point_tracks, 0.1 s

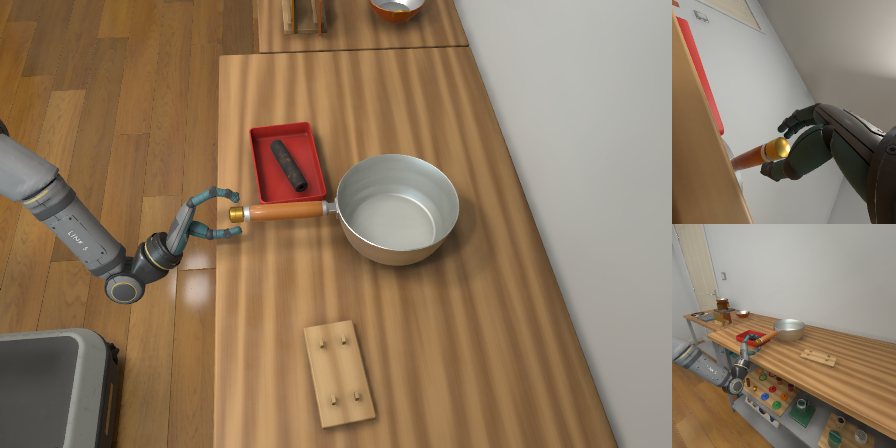R -170 -16 986, 99 -6 10, -1 -89 -46, 47, tips 13 9 104, 20 69 105, 6 69 106. Base. Camera 868, 4 -59 -81
0: (158.6, 217.4, 0.975)
1: (234.4, 230.9, 1.002)
2: (230.8, 194.6, 0.971)
3: (0.013, 0.009, 0.104)
4: (0.020, 0.069, 0.105)
5: (0.006, 0.069, 0.106)
base: (0.000, 0.000, 0.000)

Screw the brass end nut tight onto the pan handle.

0: (158.9, 217.4, 0.974)
1: (234.1, 233.2, 0.982)
2: (231.9, 193.1, 0.989)
